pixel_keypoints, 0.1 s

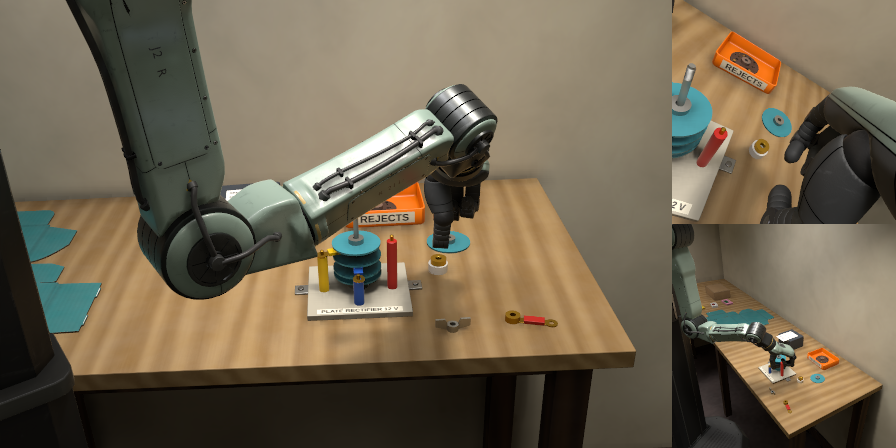R 157 16 1140, 3 86 50, 19 -50 85, 15, tips 22 32 129, 23 80 130, 8 52 89, -13 48 80. Base. Camera 1528, -5 -88 -47

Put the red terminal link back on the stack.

R634443500629561499634540501t500500500i500500500m500500500r500500500 B500500500
